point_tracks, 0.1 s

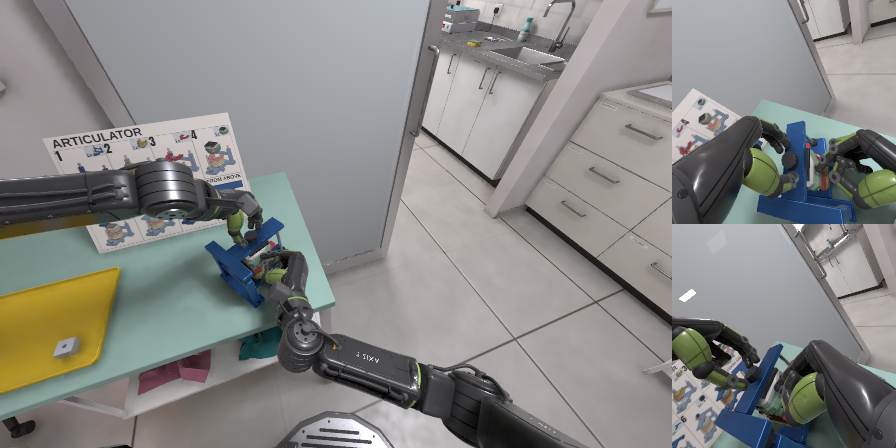R -155 70 575, -80 -28 54, 58 -59 56, 0, tips 21 44 81, 19 40 120, 6 44 74, -10 40 66, -22 39 60. L -187 19 554, 1 70 72, -20 71 -68, 35, tips 15 -22 124, 24 -72 126, 6 -72 125, -10 -41 66, -21 -39 59. Base. Camera 568, 0 -69 -72
0: (305.0, 275.1, 0.510)
1: (262.2, 257.4, 0.569)
2: (268.8, 251.5, 0.580)
3: (0.021, 0.044, 0.081)
4: (0.019, 0.040, 0.120)
5: (0.006, 0.044, 0.074)
6: (-0.010, 0.040, 0.066)
7: (-0.022, 0.039, 0.060)
10: (231.1, 187.5, 0.468)
11: (242.1, 241.6, 0.535)
12: (253.2, 222.8, 0.573)
13: (0.015, -0.022, 0.124)
14: (0.024, -0.072, 0.126)
15: (0.006, -0.072, 0.125)
16: (-0.010, -0.041, 0.066)
17: (-0.021, -0.039, 0.059)
base: (0.000, 0.000, 0.000)

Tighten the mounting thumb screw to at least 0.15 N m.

0: (305.0, 275.2, 0.511)
1: (262.3, 257.6, 0.570)
2: (268.8, 251.7, 0.581)
4: (0.019, 0.040, 0.121)
5: (0.007, 0.044, 0.074)
6: (-0.010, 0.040, 0.067)
10: (232.0, 187.3, 0.470)
11: (248.4, 241.3, 0.537)
12: (248.3, 222.8, 0.575)
14: (0.024, -0.073, 0.126)
15: (0.006, -0.073, 0.125)
16: (-0.010, -0.041, 0.065)
